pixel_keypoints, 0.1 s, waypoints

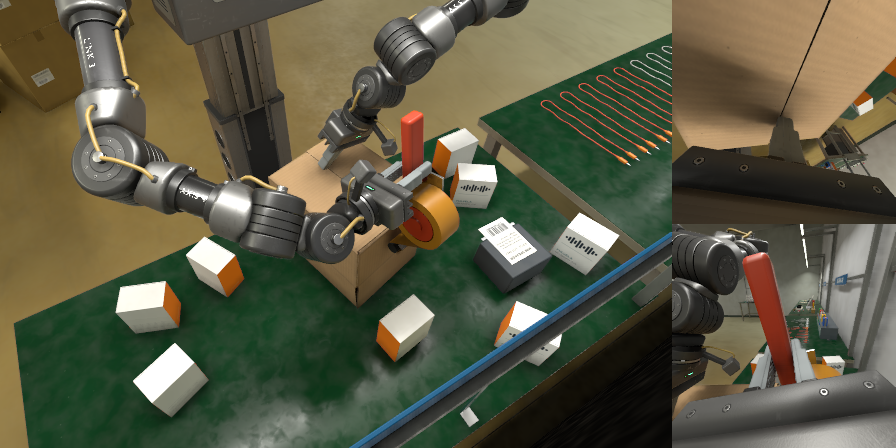R 133 -95 686, 73 -55 40, 66 45 -60, 22. L -23 -131 890, -48 54 69, -63 35 -70, 0. Base. Camera 875, -2 -61 -79

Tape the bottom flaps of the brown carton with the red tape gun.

R522464516569404505578412524 L517350505485410505491406505 B500500500
